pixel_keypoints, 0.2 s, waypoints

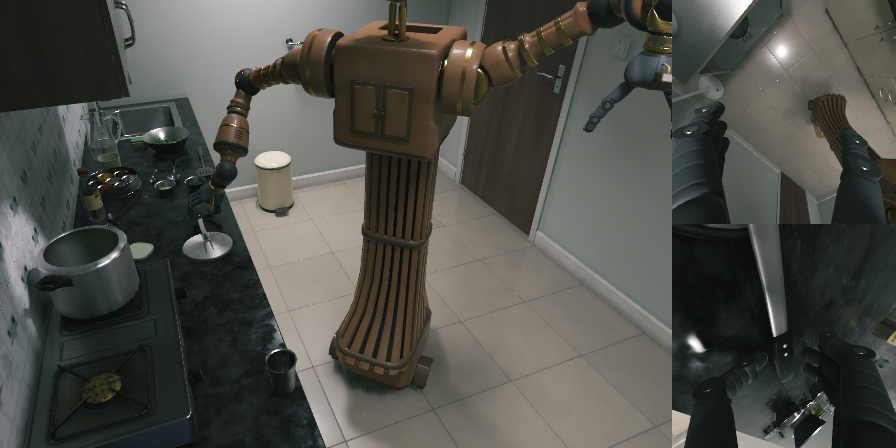R -513 -43 1817, -56 60 57, -82 -28 -50, 39, tips 0 -29 144, 23 28 147, 0 28 146, -23 28 147. L 569 -179 921, 1 84 55, -91 -22 34, 126, tips 0 76 145, 23 -74 147, 0 -74 147, -23 -74 147. Camera 983, -1 -84 -55

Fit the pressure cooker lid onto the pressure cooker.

R375451498374487501354479498t500483503i500500500m500500500r500500499 L816264500753351500838368500
